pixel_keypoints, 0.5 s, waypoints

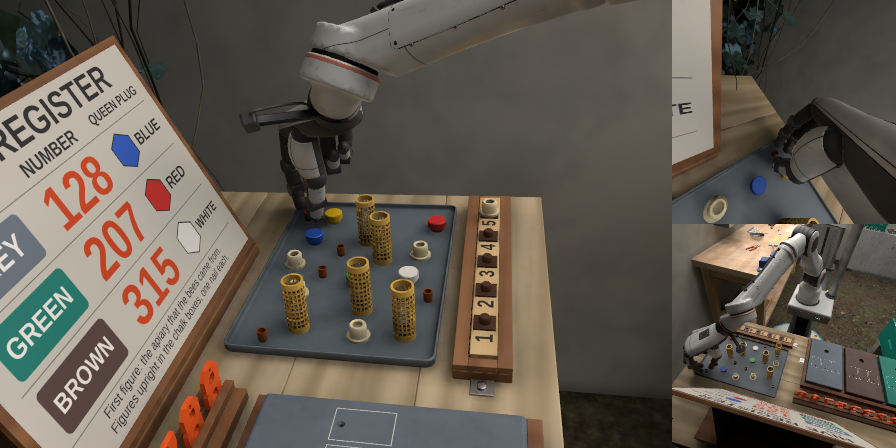R -36 -32 995, 7 82 57, -32 -52 79, 17, tips 21 48 176, 34 86 178, 9 85 178, -14 57 94, -30 56 85. Camera 498, -9 -86 -50

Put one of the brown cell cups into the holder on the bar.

R469365506479481507473465504t500500501i500499500m500499500r500500500l500500501
